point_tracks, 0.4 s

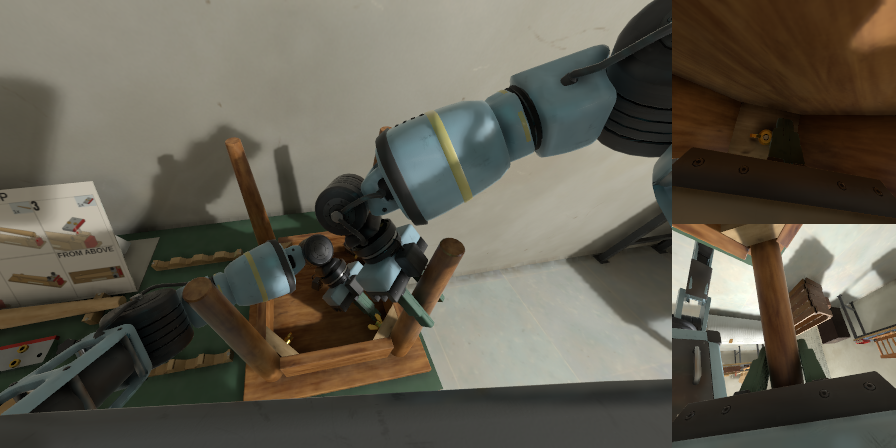R 145 128 369, 63 75 19, 57 -62 54, 37. L 90 214 565, 67 73 13, 57 -62 54, 0. Base. Camera 614, 0 -66 -75
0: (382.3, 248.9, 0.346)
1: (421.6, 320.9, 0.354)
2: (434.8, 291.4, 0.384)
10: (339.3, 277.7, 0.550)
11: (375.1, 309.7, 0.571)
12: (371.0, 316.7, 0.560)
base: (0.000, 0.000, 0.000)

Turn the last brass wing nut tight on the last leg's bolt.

0: (382.3, 251.1, 0.350)
1: (422.1, 319.4, 0.360)
2: (432.7, 295.3, 0.386)
10: (338.2, 272.1, 0.513)
11: (376.4, 306.5, 0.534)
12: (372.1, 313.8, 0.523)
